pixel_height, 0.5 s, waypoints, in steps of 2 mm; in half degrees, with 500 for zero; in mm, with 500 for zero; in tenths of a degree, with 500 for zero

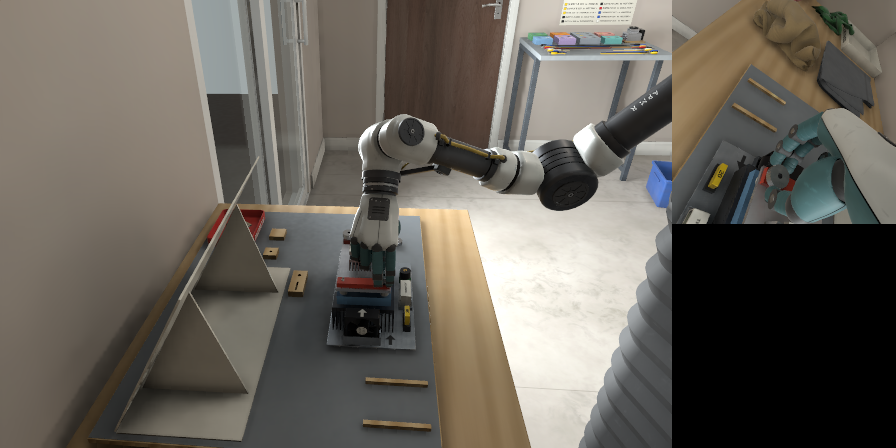R 71 512 674, 0 100 0, -17 0 -98, 19, tips 15 28 124, 24 62 125, 7 62 125, -10 40 65, -21 39 59. Base. Camera 1466, -1 52 85, 100 2 0

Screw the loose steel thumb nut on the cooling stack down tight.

R383274476501561500484t501509498i499498499m499497498r500501497l500501497 B500500500
